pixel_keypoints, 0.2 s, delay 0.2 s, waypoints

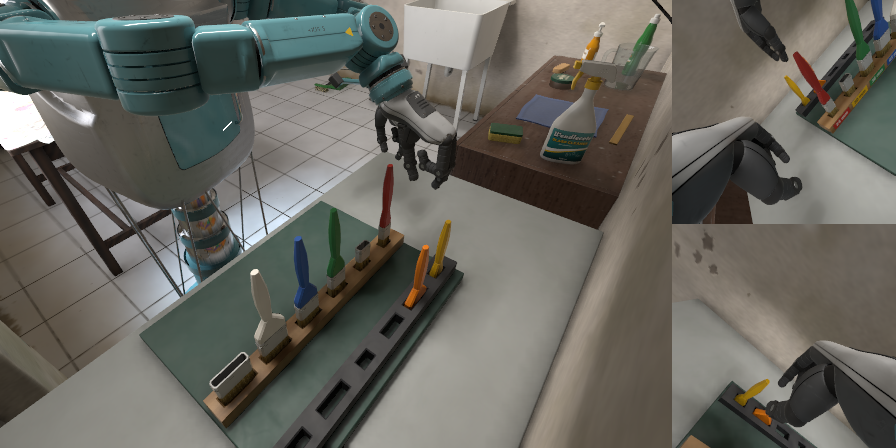R 145 -76 572, 7 78 63, 73 39 -56, 14, tips 15 27 124, 15 67 126, 6 44 74. L 123 -163 782, 3 74 67, -65 -50 58, 14, tips 15 -26 124, 15 -68 125, 6 -43 74. Base. Camera 562, -3 -74 -67

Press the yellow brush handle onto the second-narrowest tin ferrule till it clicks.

R622379509603475506622486506t500501499i500499500m500500499 L559310500548384503561395498t499501500i500500500m500500500 B500500500
